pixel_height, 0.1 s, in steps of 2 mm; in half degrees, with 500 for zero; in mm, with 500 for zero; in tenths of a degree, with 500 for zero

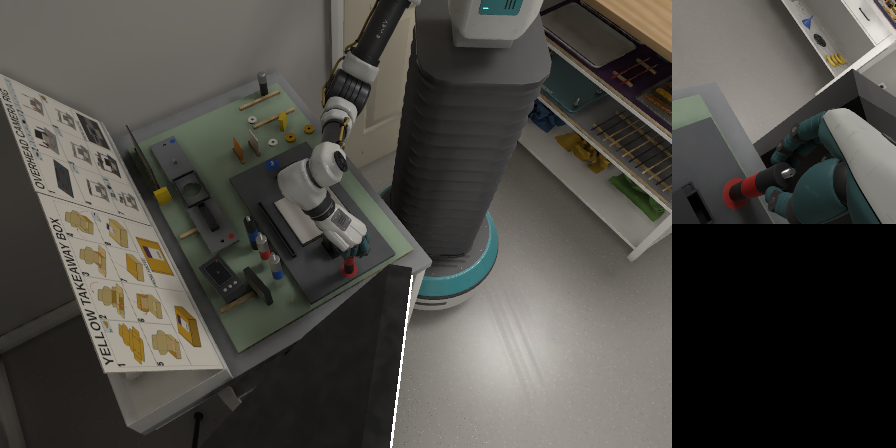R 20 1001 560, 0 100 1, 88 0 -48, 19, tips 15 31 124, 24 65 125, 7 65 124, -10 41 64, -21 39 58. Base. Camera 1948, -1 85 53, 100 1 0

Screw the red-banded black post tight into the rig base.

R348244474500559500485t501510497i499495499m499495499r500500497l501501497 B500500500
